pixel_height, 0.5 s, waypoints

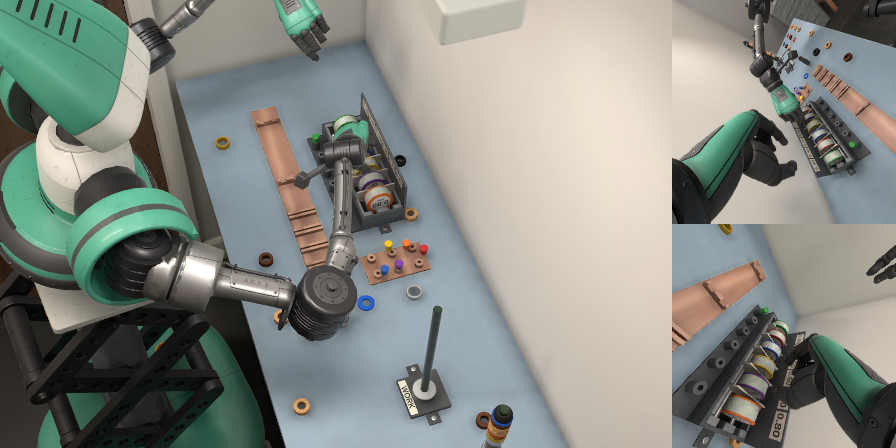R 53 1423 1217, 45 87 20, -32 -4 94, 13, tips 15 27 124, 15 66 126, 6 44 75, -9 40 66, -21 39 60. L -51 1254 1369, 39 91 12, -30 1 95, 16, tips 15 -25 124, 15 -68 126, 6 -44 74, -10 -40 66, -21 -39 60. Base. Camera 1540, 0 80 60, 100 0 0

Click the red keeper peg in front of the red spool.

R414218090497501499501t500500500i500501500m500500500r500500500l500500500 L311048285500500500499t500500500i500500500m500500500r500500500l500500500 B500500500
